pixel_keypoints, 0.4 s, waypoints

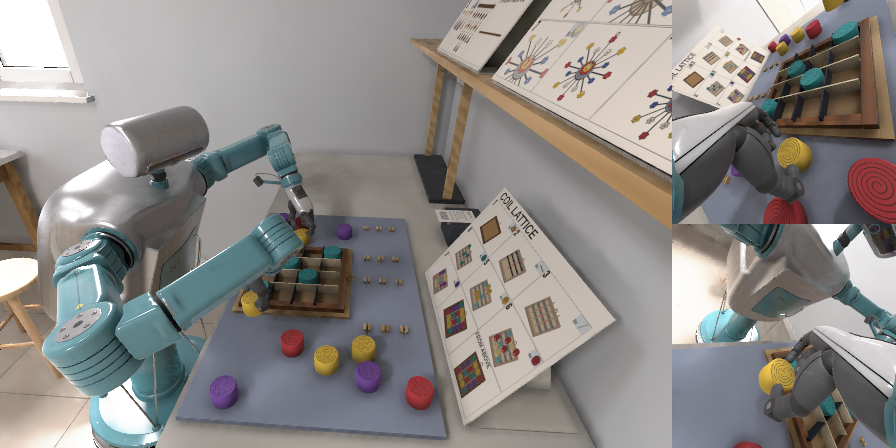R -171 158 756, -1 87 50, -58 -41 70, 25, tips 16 19 107, 16 74 108, 6 44 65. L -102 22 1077, -1 86 51, -66 -39 64, 32, tips 15 -14 109, 15 -80 110, 6 -44 74. Base. Camera 616, 1 -86 -51

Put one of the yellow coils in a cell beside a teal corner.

R419503612427574614421565596t500505499i501493498m500501498 L463455500459503503471516497t500500500i500500500m500500500
